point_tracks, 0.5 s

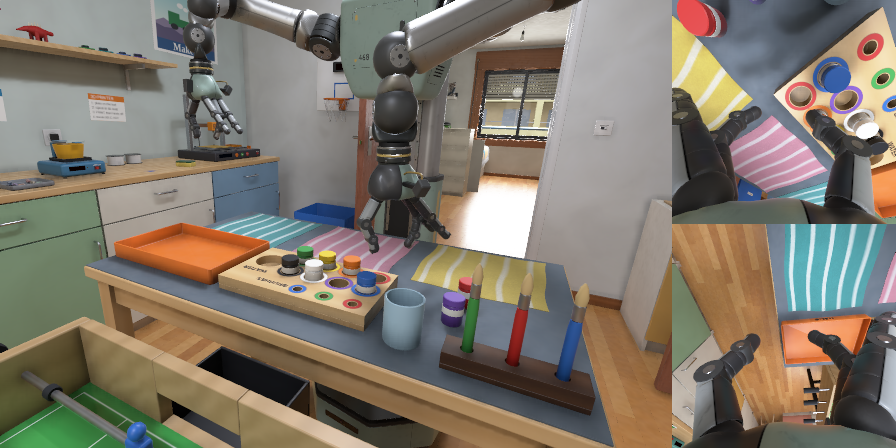R -356 -251 969, -2 96 28, 88 15 -44, 56, tips 0 -38 145, 23 99 132, 0 36 147, -23 99 132. L 104 33 657, 2 96 29, -95 11 -30, 52, tips 0 35 145, 23 -101 131, 0 -34 146, -23 -101 131. Base. Camera 318, 2 -96 -29
0: (201.7, 84.9, 0.936)
1: (195.5, 131.2, 0.986)
2: (215.5, 132.1, 0.953)
3: (0.000, -0.038, 0.145)
4: (0.023, 0.099, 0.132)
5: (0.000, 0.036, 0.147)
6: (-0.023, 0.099, 0.132)
10: (392.3, 176.7, 0.622)
11: (373.1, 243.4, 0.646)
12: (407.8, 238.4, 0.667)
13: (0.000, 0.035, 0.145)
14: (0.023, -0.101, 0.131)
15: (0.000, -0.034, 0.146)
16: (-0.023, -0.101, 0.131)
base: (0.000, 0.000, 0.000)

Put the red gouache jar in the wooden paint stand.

0: (201.7, 84.9, 0.936)
1: (195.5, 131.2, 0.986)
2: (215.6, 132.1, 0.952)
4: (0.023, 0.103, 0.128)
6: (-0.023, 0.103, 0.128)
10: (456.3, 182.0, 0.587)
11: (433.4, 252.3, 0.612)
12: (468.2, 246.7, 0.633)
14: (0.023, -0.103, 0.129)
15: (0.000, -0.034, 0.147)
16: (-0.023, -0.103, 0.129)
